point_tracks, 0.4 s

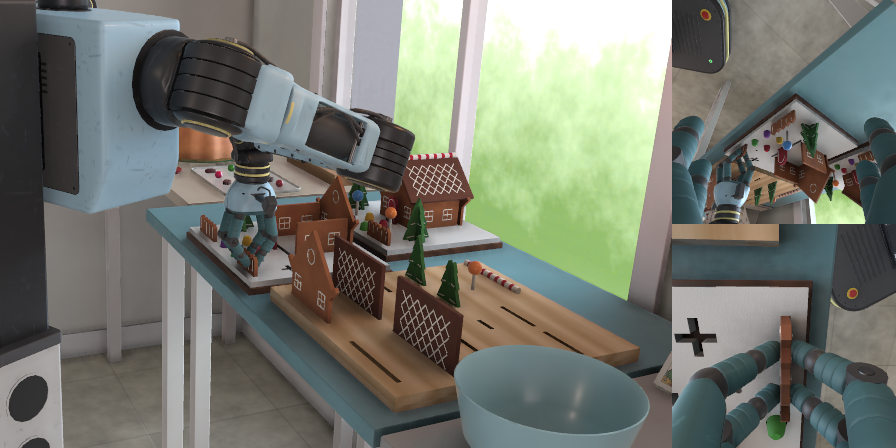R -152 54 1475, -7 96 28, -88 7 -48, 2, tips 19 -8 131, 19 10 131, -19 10 131, -19 -8 131. L -412 -199 1648, 36 92 13, 33 -26 91, 112, tips 19 66 131, 19 -66 131, -19 -66 131, -19 66 131. Base. Camera 1352, 6 -96 -29
0: (250.2, 186.9, 1.442)
1: (252.7, 253.9, 1.480)
2: (241.0, 255.0, 1.470)
3: (0.019, -0.008, 0.131)
4: (0.019, 0.010, 0.131)
5: (-0.019, 0.010, 0.131)
6: (-0.019, -0.008, 0.131)
10: (95.9, 60.4, 1.632)
11: (139.4, 114.5, 1.707)
12: (100.9, 124.6, 1.588)
13: (0.019, 0.066, 0.131)
14: (0.019, -0.066, 0.131)
15: (-0.019, -0.066, 0.131)
16: (-0.019, 0.066, 0.131)
base: (0.000, 0.000, 0.000)

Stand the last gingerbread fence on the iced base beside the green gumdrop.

0: (250.4, 187.2, 1.442)
1: (256.9, 253.9, 1.483)
2: (237.3, 255.7, 1.466)
3: (0.019, -0.018, 0.131)
4: (0.019, 0.019, 0.131)
5: (-0.019, 0.019, 0.130)
6: (-0.019, -0.018, 0.130)
10: (95.9, 60.3, 1.632)
11: (139.3, 114.5, 1.707)
12: (100.9, 124.6, 1.588)
